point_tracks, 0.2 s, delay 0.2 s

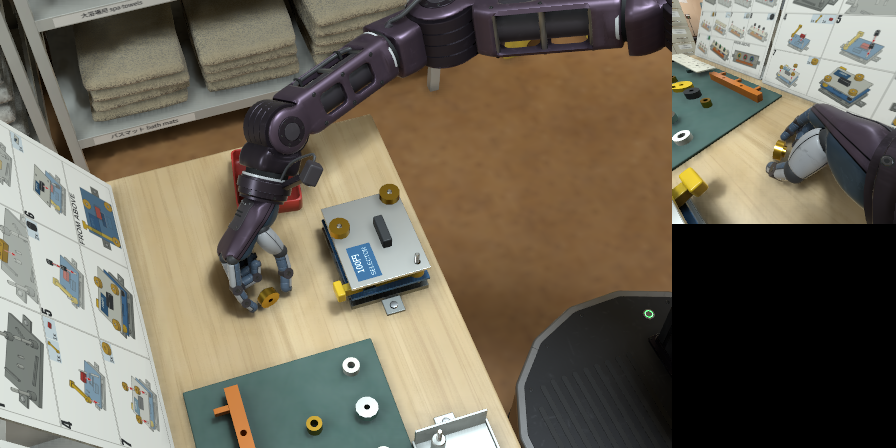R -83 85 1243, 36 87 35, -83 47 -31, 22, tips 12 15 104, 13 63 105, 5 37 62, -8 34 56, -18 33 50. Base. Camera 1923, -3 -58 -81
0: (227.9, 206.8, 1.202)
1: (281.5, 284.4, 1.250)
2: (252.1, 301.3, 1.237)
3: (0.012, 0.015, 0.104)
4: (0.013, 0.063, 0.105)
5: (0.005, 0.037, 0.062)
6: (-0.008, 0.034, 0.056)
7: (-0.018, 0.033, 0.050)
base: (0.000, 0.000, 0.000)

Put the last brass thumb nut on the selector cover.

0: (240.9, 217.3, 1.169)
1: (282.2, 284.9, 1.248)
2: (253.4, 302.1, 1.235)
3: (0.013, 0.016, 0.104)
4: (0.013, 0.064, 0.105)
6: (-0.008, 0.033, 0.056)
